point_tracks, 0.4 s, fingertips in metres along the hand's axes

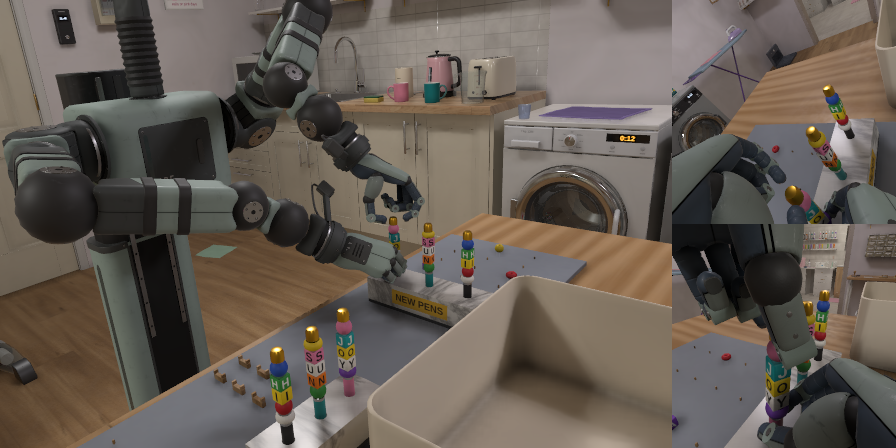R 96 71 836, 51 40 76, 79 14 -60, 0, tips 13 30 104, 13 48 105, 6 38 53, -8 36 47. L 93 0 811, 12 99 7, -98 13 -13, 15, tips 14 -20 90, 14 -58 91, 5 -37 63, -8 -33 56. Base. Camera 410, -8 -94 -32
0: (359.3, 238.8, 0.744)
1: (389.0, 265.9, 0.842)
2: (399.7, 268.3, 0.830)
3 thumb: (0.013, 0.030, 0.104)
4 index: (0.013, 0.048, 0.105)
5 middle: (0.006, 0.038, 0.053)
6 ring: (-0.008, 0.036, 0.047)
10: (385.7, 146.2, 0.803)
11: (383.6, 224.4, 0.809)
12: (405.0, 221.6, 0.813)
13 thumb: (0.014, -0.020, 0.090)
14 index: (0.014, -0.058, 0.091)
15 middle: (0.005, -0.037, 0.063)
16 ring: (-0.008, -0.033, 0.056)
base: (0.000, 0.000, 0.000)

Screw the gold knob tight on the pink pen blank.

0: (359.0, 239.1, 0.743)
1: (388.9, 266.5, 0.840)
2: (399.5, 268.8, 0.828)
3 thumb: (0.012, 0.038, 0.101)
4 index: (0.015, 0.040, 0.102)
6 ring: (-0.008, 0.036, 0.048)
10: (383.4, 147.5, 0.803)
11: (384.4, 225.5, 0.808)
12: (403.6, 222.3, 0.816)
13 thumb: (0.014, -0.022, 0.091)
14 index: (0.014, -0.057, 0.092)
